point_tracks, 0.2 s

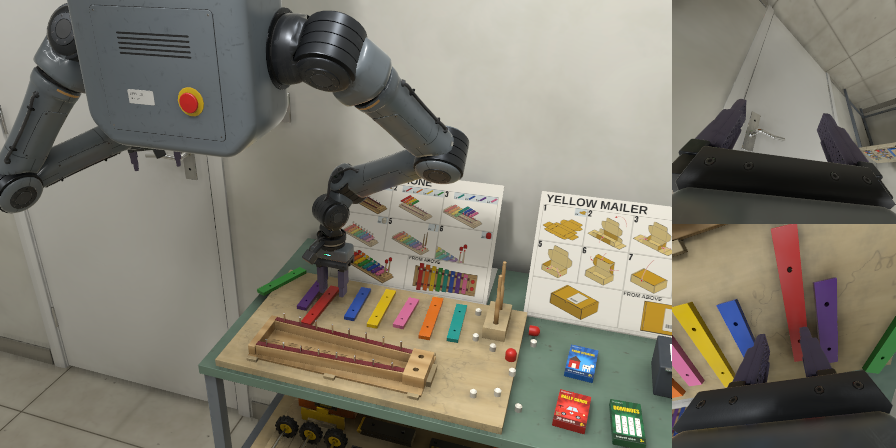R -7 157 1627, 3 89 46, -91 -16 37, 41. L -459 -159 1713, -9 57 82, -97 13 -20, 94. Base. Camera 944, -3 -89 -46
0: (330.8, 244.3, 1.572)
1: (343.8, 289.8, 1.615)
2: (320.9, 284.8, 1.638)
10: (149.9, 128.9, 1.615)
11: (133.2, 163.3, 1.701)
12: (178.7, 158.6, 1.724)
base: (0.000, 0.000, 0.000)

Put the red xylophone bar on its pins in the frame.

0: (327.8, 250.6, 1.556)
1: (339.9, 296.2, 1.600)
2: (319.0, 291.4, 1.621)
10: (149.9, 128.9, 1.615)
11: (133.2, 163.4, 1.701)
12: (178.7, 158.6, 1.724)
